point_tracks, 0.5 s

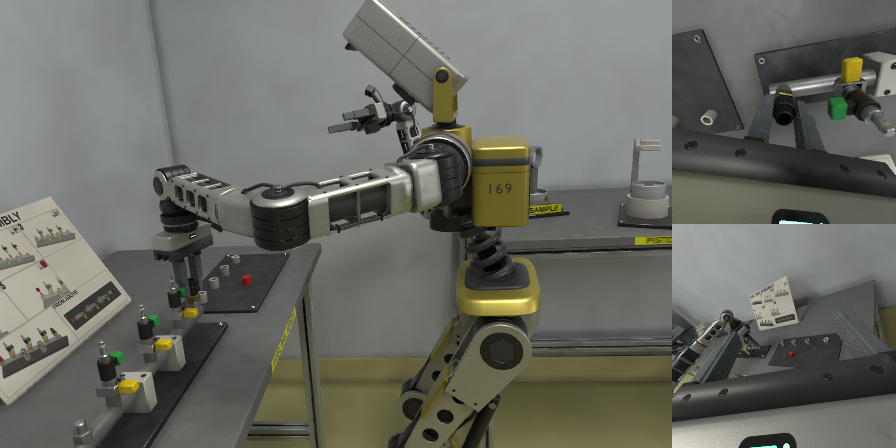R 10 -283 1485, -90 24 -37, -35 13 93, 110. L -283 124 1033, 7 96 26, -47 27 -84, 25. Base. Camera 472, -7 -96 -27
0: (375.8, 115.0, 1.529)
1: (347.1, 114.8, 1.425)
2: (330.8, 128.9, 1.545)
10: (180.6, 227.6, 1.001)
11: (181.7, 290.9, 1.014)
12: (197.8, 282.4, 1.052)
base: (0.000, 0.000, 0.000)

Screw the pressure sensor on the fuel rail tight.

10: (180.6, 227.6, 1.001)
11: (178.8, 292.3, 1.008)
12: (200.5, 281.0, 1.058)
